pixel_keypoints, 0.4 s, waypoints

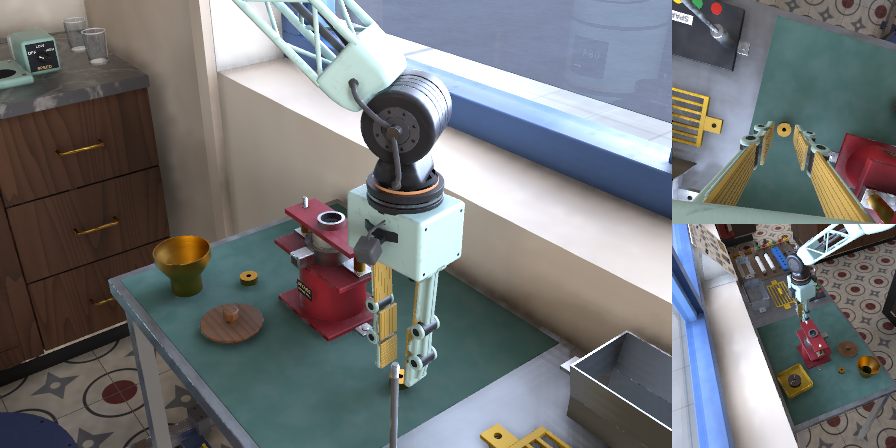R 86 177 959, 2 87 49, -68 -34 64, 39. Base. Camera 677, -2 -87 -49

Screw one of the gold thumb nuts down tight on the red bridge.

R565603510 B500500500
